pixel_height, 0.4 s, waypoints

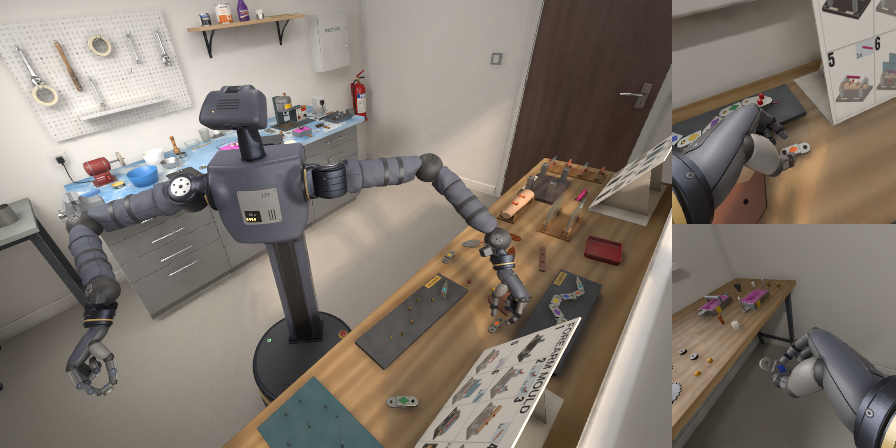R -601 681 410, 52 73 -44, -64 0 -76, 6, tips 15 33 124, 16 63 125, 6 45 63, -10 42 56, -22 41 51. L 405 786 618, -37 88 -29, -62 0 78, 13, tips 15 -28 124, 15 -68 125, 6 -43 74, -10 -40 66, -21 -39 59. Base. Camera 824, -5 56 82, 100 9 0

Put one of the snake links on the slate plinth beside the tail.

R104384143500500500494t501512497i501489497r500500500l500500500 L497321019502500497497t500497501i500504501m500500501r500500501l500500501
